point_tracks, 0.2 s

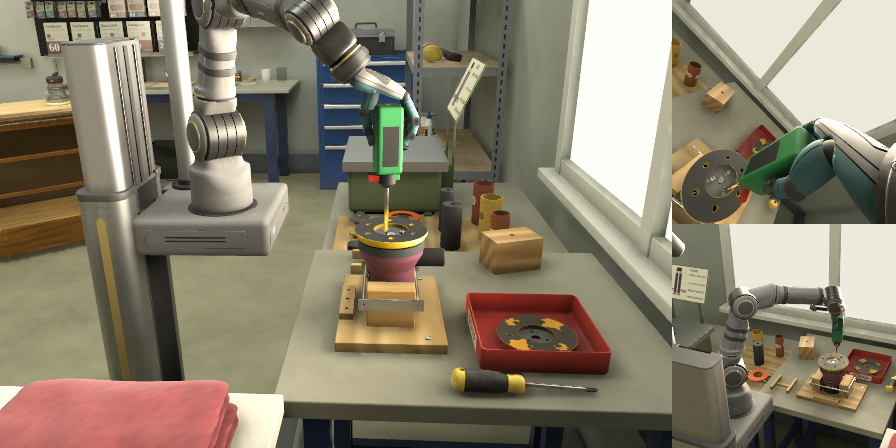R 84 -137 944, 7 93 35, 99 -4 -9, 37, tips 9 13 104, 19 61 104, 5 64 106. Base. Camera 521, -2 -94 -34
0: (385.1, 59.0, 0.901)
1: (370.1, 137.8, 0.946)
2: (405.9, 136.0, 0.941)
3: (0.009, 0.013, 0.104)
4: (0.019, 0.061, 0.104)
5: (0.005, 0.064, 0.106)
base: (0.000, 0.000, 0.000)

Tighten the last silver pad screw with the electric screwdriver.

0: (385.9, 63.0, 0.903)
1: (375.1, 141.1, 0.947)
2: (401.4, 140.1, 0.942)
3: (0.025, 0.043, 0.095)
4: (0.017, 0.047, 0.101)
5: (0.003, 0.048, 0.101)
